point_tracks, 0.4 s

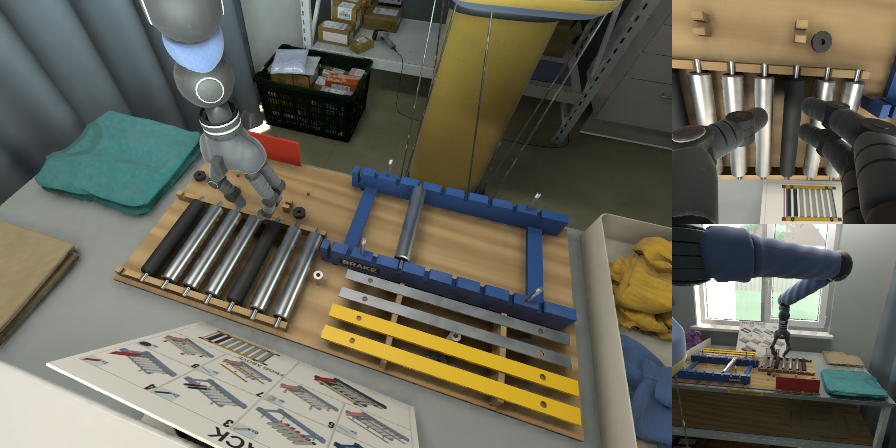R -166 -42 675, 5 60 80, 95 23 -22, 33, tips 0 -28 177, 15 28 179, -15 27 179. Base. Camera 653, 0 -59 -81
0: (233.8, 156.1, 0.579)
1: (239.1, 199.0, 0.681)
2: (263.0, 204.7, 0.669)
3: (0.000, -0.028, 0.177)
4: (0.015, 0.028, 0.179)
5: (-0.015, 0.027, 0.179)
base: (0.000, 0.000, 0.000)

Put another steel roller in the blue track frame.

0: (169.5, 154.2, 0.582)
1: (191.1, 199.8, 0.682)
2: (212.8, 203.5, 0.665)
3: (0.000, -0.028, 0.176)
4: (0.015, 0.027, 0.178)
5: (-0.015, 0.027, 0.178)
base: (0.000, 0.000, -0.001)
